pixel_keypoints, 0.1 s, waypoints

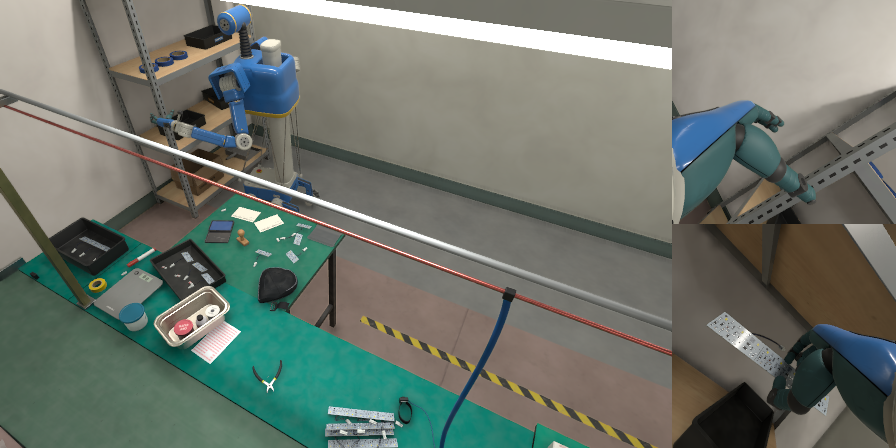R -817 -1117 2969, -59 31 75, -64 -75 -19, 13, tips 17 28 106, 17 66 107, 6 45 63. L -1009 -642 2290, -36 -70 62, 93 -28 23, 96, tips 15 12 123, 21 -106 124, 4 -106 125. Base. Camera 2045, 0 -74 -67

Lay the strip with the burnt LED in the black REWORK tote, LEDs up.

R398263503392279502391277503t501507497i500495499 L329350502337330502316336502 B535461535
